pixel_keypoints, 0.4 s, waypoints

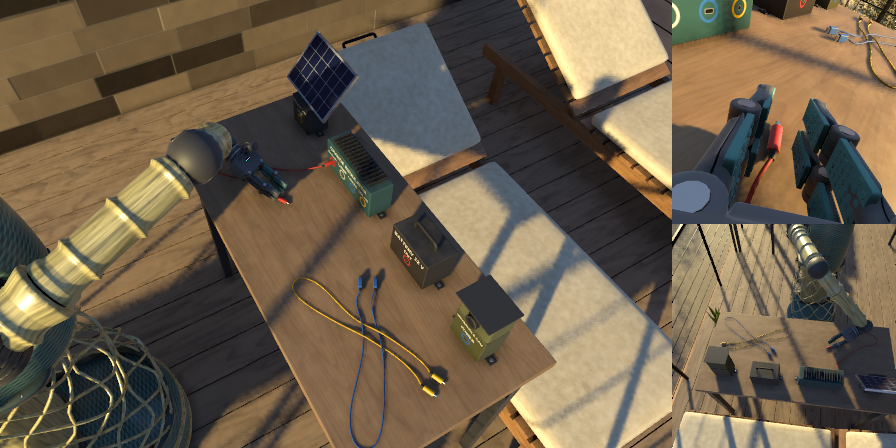R -175 -102 1595, 77 64 2, -54 67 -50, 28. Base. Camera 1277, 1 -59 -81

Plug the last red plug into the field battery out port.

R410415509446444507436461507 B500500500
